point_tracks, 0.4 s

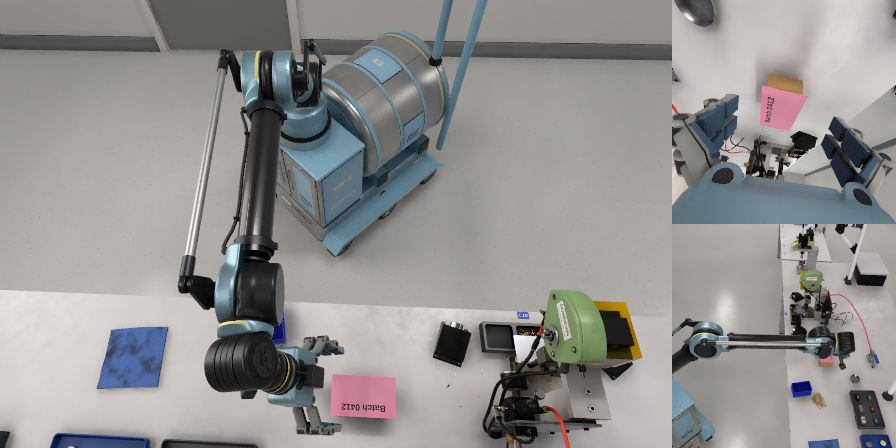R -7 306 772, 50 44 75, 5 -87 49, 120. Camera 938, -2 -49 -87
0: (294.4, 376.8, 0.683)
1: (329.1, 429.1, 0.738)
2: (332.9, 349.0, 0.806)

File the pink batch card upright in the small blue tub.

0: (298.7, 379.1, 0.691)
1: (332.9, 425.4, 0.751)
2: (336.0, 355.7, 0.811)
